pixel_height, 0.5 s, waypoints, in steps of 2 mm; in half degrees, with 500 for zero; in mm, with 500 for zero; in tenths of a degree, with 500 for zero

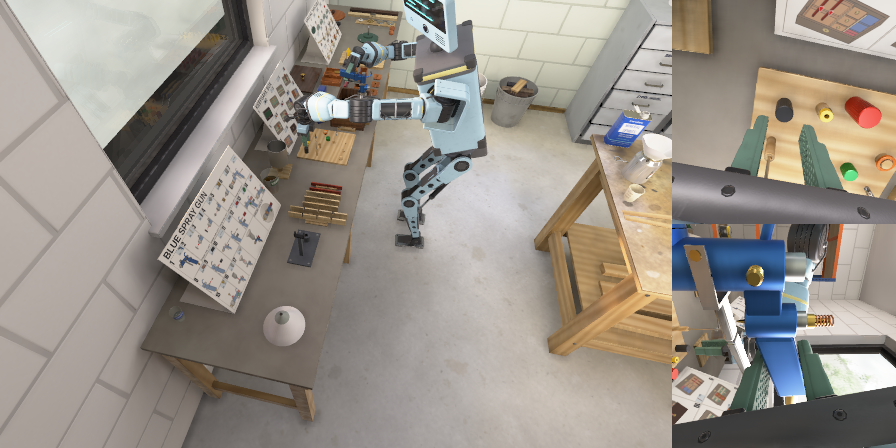R 62 982 1671, -26 -6 -96, 25 -97 -1, 28. L -141 1195 1427, -1 100 0, 25 0 97, 32. Base. Camera 2079, 0 79 61, 100 -1 0

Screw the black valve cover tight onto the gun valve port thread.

R347073549500500499472 L305147422500500500501 B500500500
